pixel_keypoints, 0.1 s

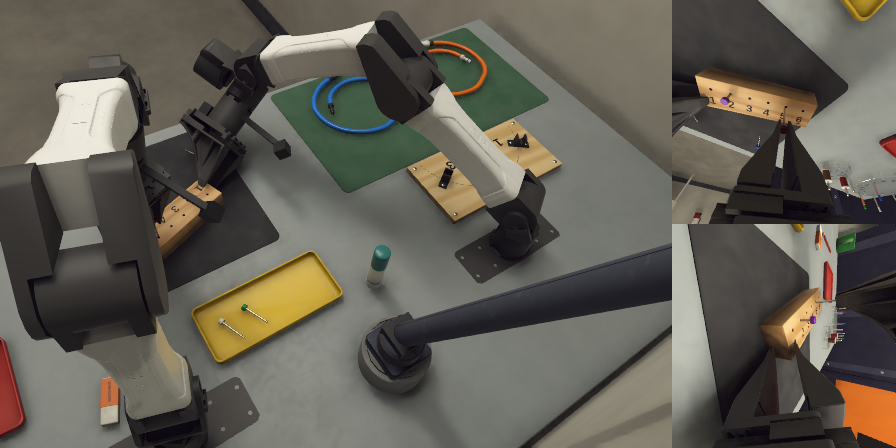R -216 -69 866, -57 82 -5, -22 -21 -95, 26. L -267 -5 751, -26 43 86, -54 68 -50, 9. Camera 1523, 9 -56 -82

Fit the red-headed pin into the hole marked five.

R413352500378442497367433503 L316436503314506504326489501
